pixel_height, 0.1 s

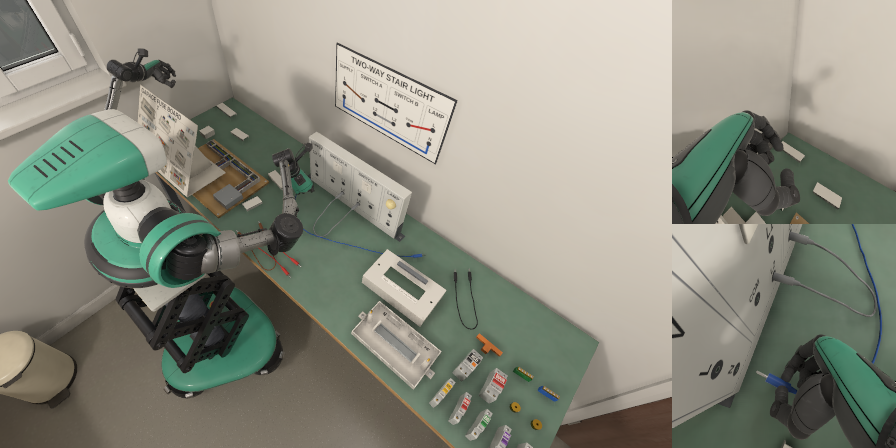R -104 1095 1017, -3 79 61, 61 50 -62, 1, tips 19 34 106, 19 55 108, 7 45 62, -11 43 55, -22 42 50. L -618 804 1293, 62 75 23, 20 13 -97, 14, tips 17 -26 107, 17 -67 108, 6 -43 74, -10 -40 66, -22 -39 60. Base. Camera 1146, 2 80 59, 100 -2 0

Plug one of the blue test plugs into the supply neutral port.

R307181048500490501499t502506497i501494497m500499501r501500500l501499501 L175079342500500500501i500500500m500500500r500500500l500500500 B500500500
